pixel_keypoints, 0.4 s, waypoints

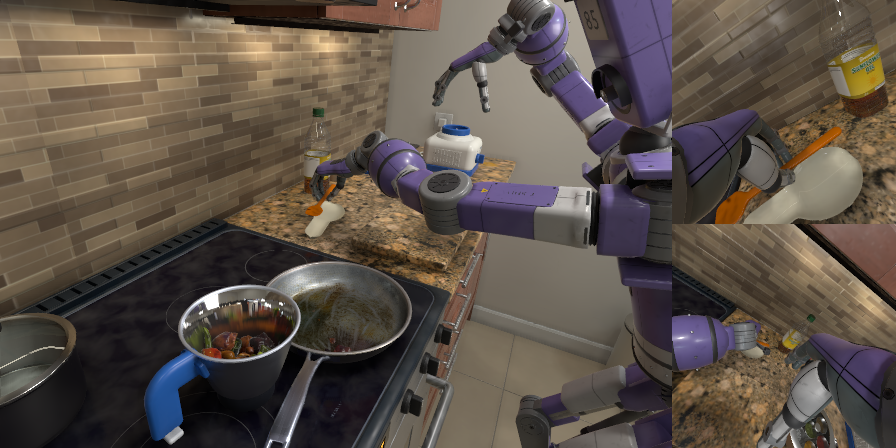R 291 -280 931, -4 90 43, -82 -27 50, 96, tips 15 -12 123, 21 106 124, 4 106 125, -13 107 122. L -28 -80 1111, -24 78 58, 88 42 -21, 8, tips 15 -36 124, 21 -60 125, 4 -58 125, -13 -56 121. Camera 1389, 4 -90 -43

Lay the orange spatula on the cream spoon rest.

L499423515491479515486475513t499493498i500504499m500501499r500502500
